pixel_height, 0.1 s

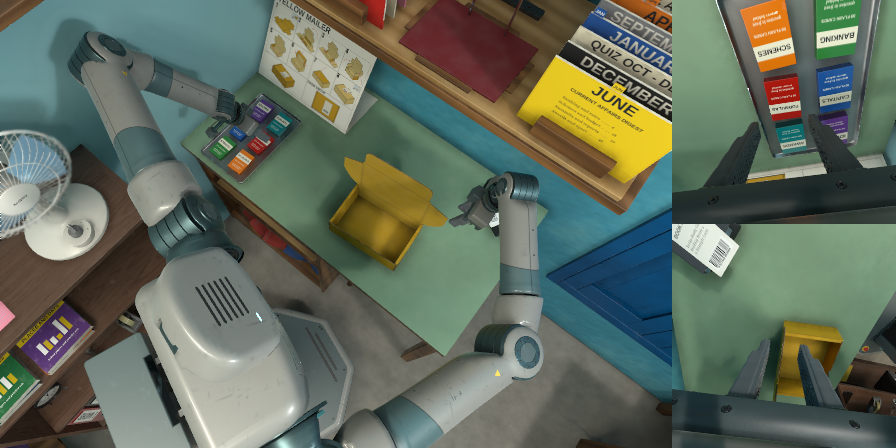R 337 1114 437, -21 97 15, -57 0 -82, 40. L -258 1276 798, 22 94 26, -75 0 67, 68. Base. Camera 1369, 0 94 35, 100 0 0

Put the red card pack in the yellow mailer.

L257135067 B500500500
